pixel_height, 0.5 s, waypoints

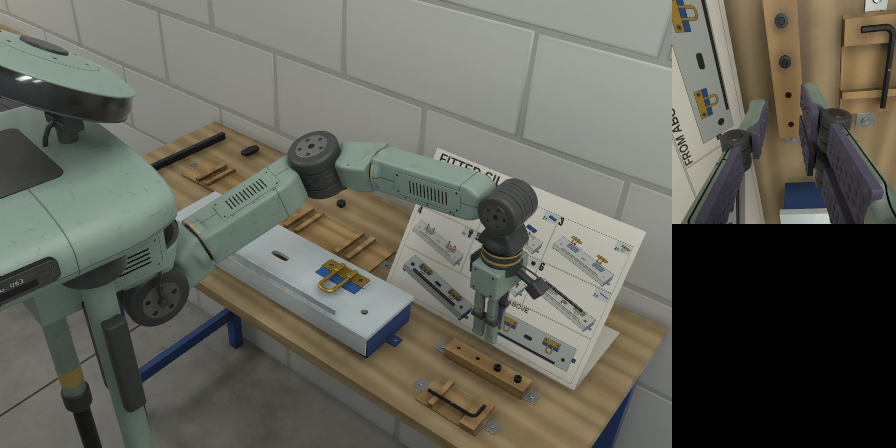R 271 860 903, 4 100 2, -72 4 -69, 25. Base. Camera 976, 0 59 81, 100 -1 0

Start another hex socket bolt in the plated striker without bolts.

R499354057498489504500 B500500500
